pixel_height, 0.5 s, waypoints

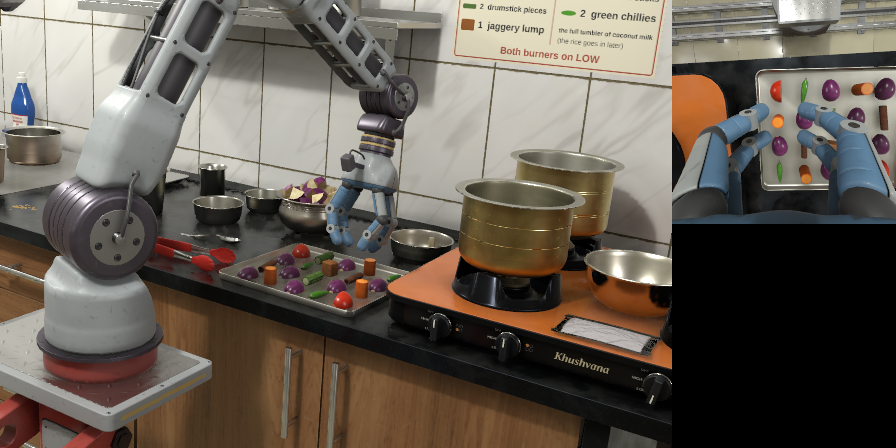R 60 403 1353, -16 96 -24, -83 0 55, 31, tips 18 -24 147, 18 23 147, -18 23 147, -18 -23 147. Camera 509, 2 27 96, 100 -6 0

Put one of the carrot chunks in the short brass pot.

R357268058500501500501t500500500i500501500m500501500r500500500
